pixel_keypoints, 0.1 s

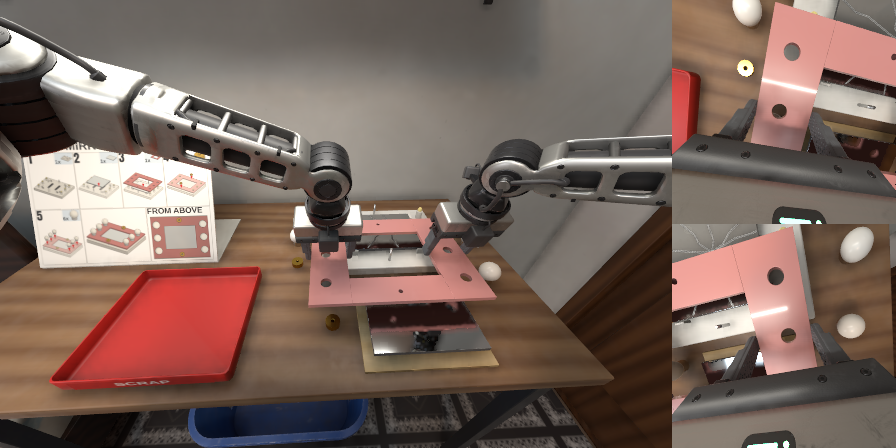R 232 51 469, -2 60 80, 100 -3 4, 72. L -15 58 459, -1 60 80, 100 -3 4, 73. Base. Head 6 36. Camera 1176, 0 -81 -58

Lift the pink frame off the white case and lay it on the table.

R645491447592548458632545457 L489497447511551457469553458 B500500500
